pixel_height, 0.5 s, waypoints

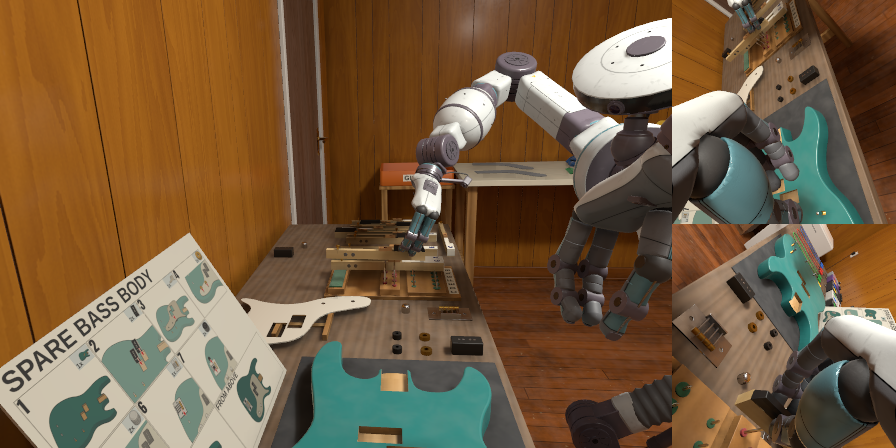R 160 365 1061, -43 90 -2, -11 -8 -99, 5, tips 21 46 153, 34 71 154, 9 72 155. L 256 227 432, -28 94 -19, 22 -13 -97, 20, tips 21 -38 153, 34 -78 154, 9 -78 155. Base. Camera 490, -1 28 96, 100 4 0

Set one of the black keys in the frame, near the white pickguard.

R408248117498500500495t502519493i498491497m499491496 L597310264500500500501t500500500i500500500m500500500 B500500500
